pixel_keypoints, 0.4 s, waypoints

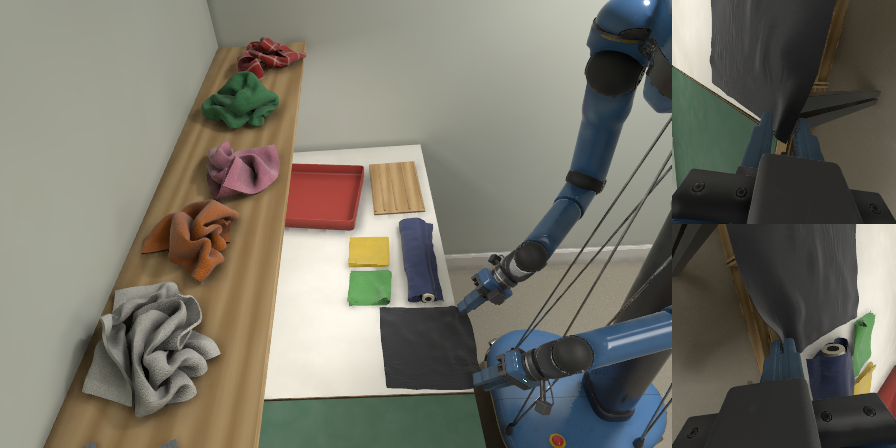R 343 224 1311, -64 64 42, -76 -48 -43, 2. L 346 371 1150, -64 45 62, 76 48 43, 26. Base. Camera 1855, -8 -73 -68

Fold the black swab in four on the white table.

R661583500628624499624621501 L690712498651737498639727498
